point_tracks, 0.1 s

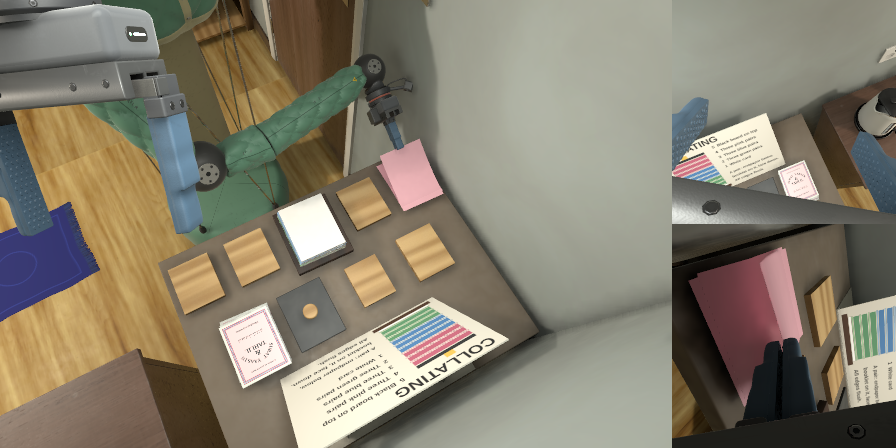R 169 -214 1150, 39 91 13, 22 4 -97, 1. L -157 -7 289, 9 92 37, -98 2 20, 110. Base. Camera 1859, 2 -38 -93
0: (380.6, 102.1, 1.134)
1: (396.0, 144.6, 1.160)
2: (398.8, 143.5, 1.139)
10: (43.7, 18.5, 0.245)
11: (25.6, 214.7, 0.303)
12: (191.6, 210.3, 0.276)
base: (0.000, 0.000, 0.000)

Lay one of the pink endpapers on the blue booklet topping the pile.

0: (382.0, 97.4, 1.114)
1: (400.8, 139.5, 1.117)
2: (403.1, 137.0, 1.098)
10: (43.6, 18.3, 0.245)
11: (25.6, 214.6, 0.303)
12: (191.6, 210.2, 0.276)
